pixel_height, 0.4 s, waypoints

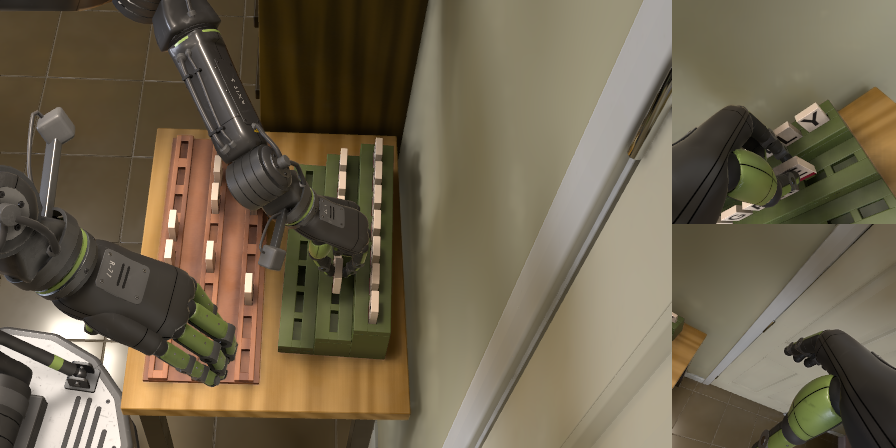R -115 746 368, 0 100 0, 99 0 -13, 96, tips 15 -12 123, 21 106 124, 4 106 125, -13 107 122, -28 104 102. L 70 1111 656, 4 100 0, -100 4 0, 0, tips 15 -35 124, 17 -56 126, 6 -45 63, -10 -43 56, -22 -41 51. Base. Camera 1235, 5 83 55, 100 -6 0

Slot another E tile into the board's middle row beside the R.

R158332489 L337275103500500499500t501490497i501509496m500500501r500500500l501501501 B500500500
